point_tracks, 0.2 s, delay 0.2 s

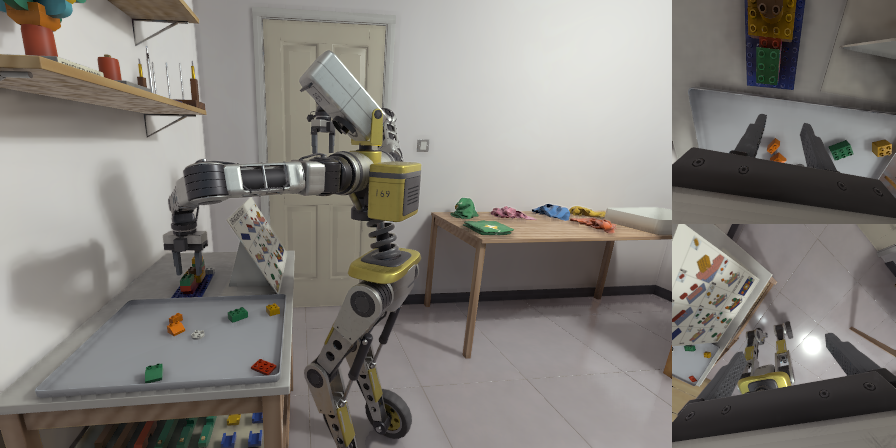R -53 -309 1354, -1 97 25, 54 -20 82, 110. L -448 143 983, -1 97 25, 100 1 2, 48. Base. Camera 503, 1 -97 -25
0: (322.5, 119.4, 1.324)
1: (313.2, 149.6, 1.301)
2: (330.9, 149.2, 1.407)
10: (184.1, 232.0, 0.953)
11: (199.5, 269.9, 0.984)
12: (176.8, 269.8, 0.982)
base: (0.000, 0.000, 0.000)

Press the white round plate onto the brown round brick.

0: (322.6, 119.5, 1.324)
1: (313.2, 149.6, 1.301)
2: (330.9, 149.2, 1.407)
10: (187.0, 243.7, 0.872)
11: (203.4, 285.0, 0.900)
12: (179.4, 284.3, 0.903)
